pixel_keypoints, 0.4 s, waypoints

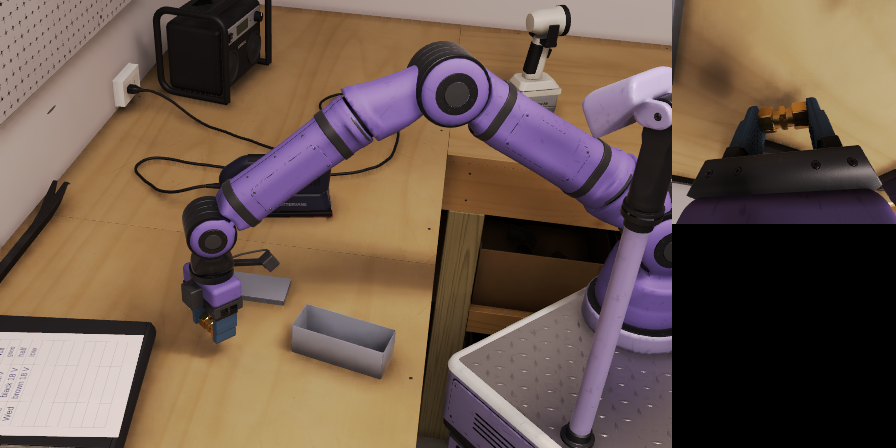R -200 162 1418, -4 83 55, 63 45 -63, 51. Camera 986, 5 -83 -56

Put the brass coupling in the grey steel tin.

R419521481407601478434626486
